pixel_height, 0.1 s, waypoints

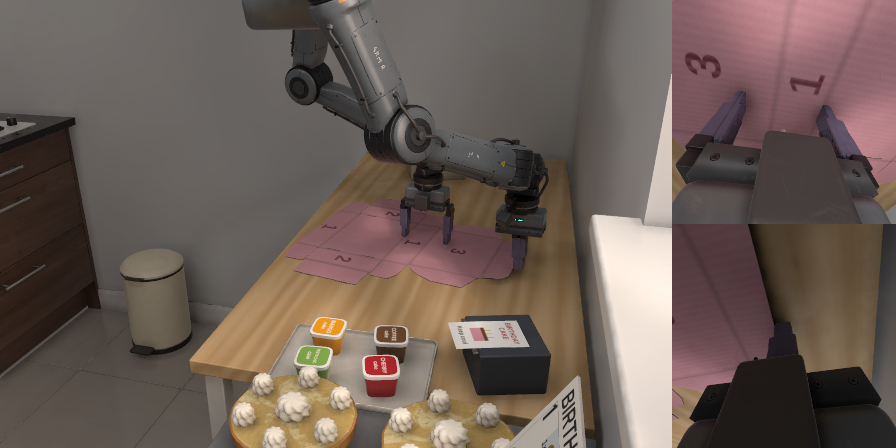R 380 623 1224, 4 100 -2, 89 -5 -45, 0. L 204 634 1404, 0 100 0, -89 0 46, 94. Base. Camera 648, -1 39 92, 100 2 0

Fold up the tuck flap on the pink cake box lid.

R520267013501501502500 L425236006500499500500 B501500500
